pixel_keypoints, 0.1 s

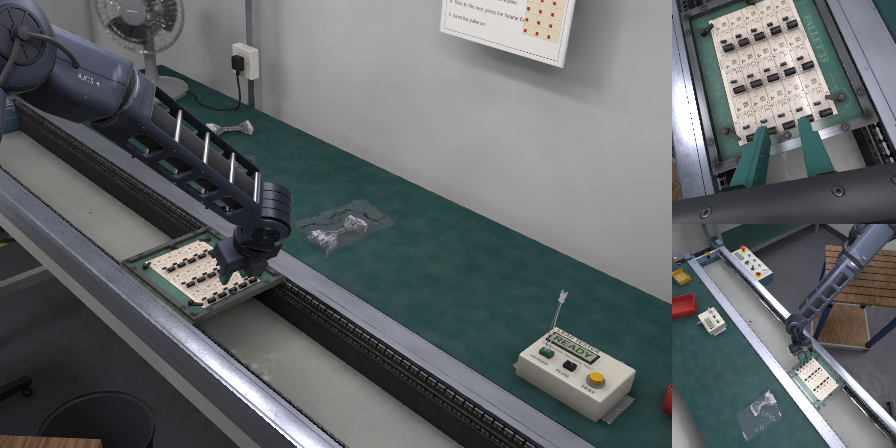R -187 92 1412, -34 49 80, 80 -29 52, 30. Camera 853, 3 -86 -51

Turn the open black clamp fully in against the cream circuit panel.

R421529512391587506412571509
